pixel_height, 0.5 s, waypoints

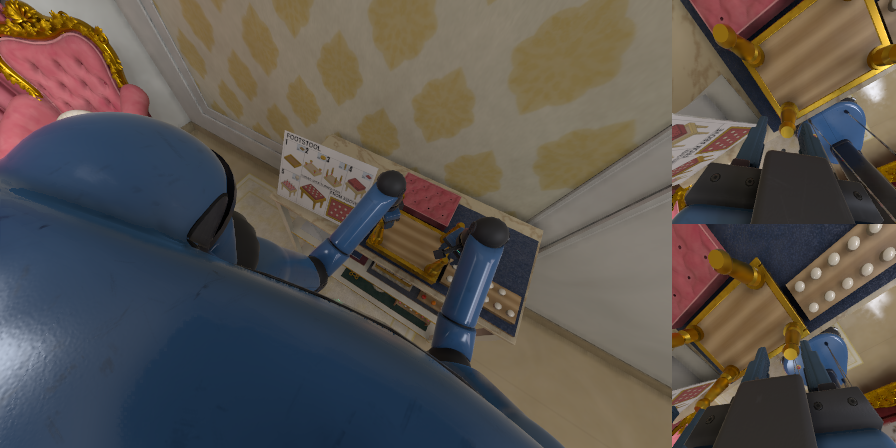R 367 681 266, 7 99 15, 49 10 -87, 46. L 175 681 398, 14 98 11, 22 8 -97, 46. Base. Camera 881, 0 87 49, 100 0 0

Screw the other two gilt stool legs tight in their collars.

R453244203488368484500 L390209202481368491500 B500500500
